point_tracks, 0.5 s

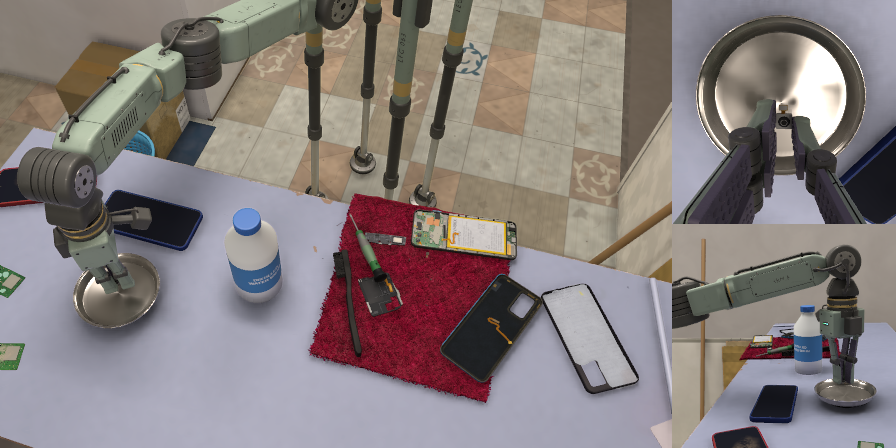R -346 83 946, -1 57 82, -33 -78 54, 11. Camera 886, 1 -57 -82
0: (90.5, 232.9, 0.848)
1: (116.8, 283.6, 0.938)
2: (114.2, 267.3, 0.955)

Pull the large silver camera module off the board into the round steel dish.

0: (92.7, 236.7, 0.856)
1: (118.5, 286.1, 0.947)
2: (116.0, 270.9, 0.962)
